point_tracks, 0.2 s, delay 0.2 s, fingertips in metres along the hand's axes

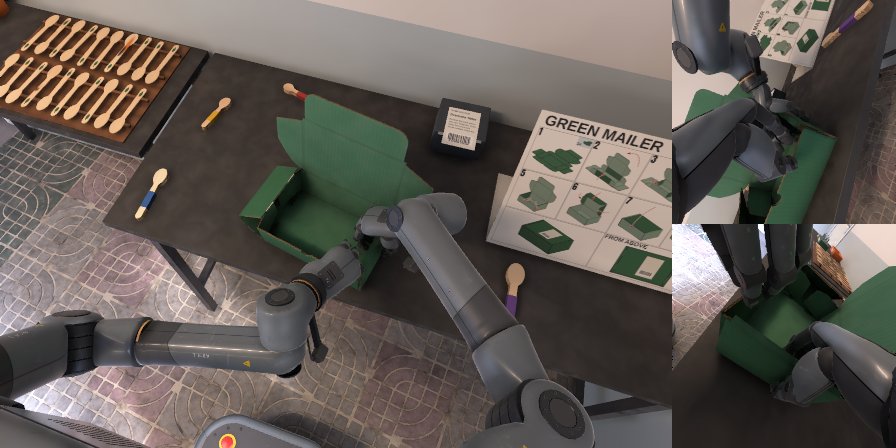R 85 48 936, 4 49 87, -86 -42 28, 25, tips 17 25 124, 25 67 124, 6 67 125, -14 66 121. L 8 85 844, -3 -2 100, -81 59 -2, 14, tips 17 -27 124, 25 -60 126, 6 -55 123, -13 -56 121. Base. Camera 1659, 0 -47 -88
0: (377.2, 217.2, 0.832)
1: (384.3, 250.5, 0.930)
2: (365.4, 241.1, 0.943)
3 thumb: (0.017, 0.025, 0.124)
4 index: (0.025, 0.067, 0.124)
5 middle: (0.006, 0.067, 0.125)
6 ring: (-0.014, 0.066, 0.121)
10: (342.5, 276.0, 0.725)
11: (332.2, 272.6, 0.844)
12: (346.5, 262.1, 0.845)
13 thumb: (0.017, -0.027, 0.124)
14 index: (0.025, -0.060, 0.126)
15 middle: (0.006, -0.055, 0.123)
16 ring: (-0.013, -0.056, 0.121)
base: (0.000, 0.000, 0.000)

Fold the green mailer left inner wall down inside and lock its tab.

0: (377.2, 217.2, 0.832)
1: (383.7, 250.1, 0.931)
2: (366.1, 241.4, 0.942)
3 thumb: (0.017, 0.028, 0.123)
5 middle: (0.006, 0.066, 0.124)
6 ring: (-0.014, 0.065, 0.121)
10: (340.2, 266.1, 0.720)
11: (330.8, 267.9, 0.840)
12: (352.3, 258.4, 0.839)
13 thumb: (0.017, -0.025, 0.124)
14 index: (0.025, -0.068, 0.125)
15 middle: (0.006, -0.066, 0.125)
16 ring: (-0.015, -0.068, 0.121)
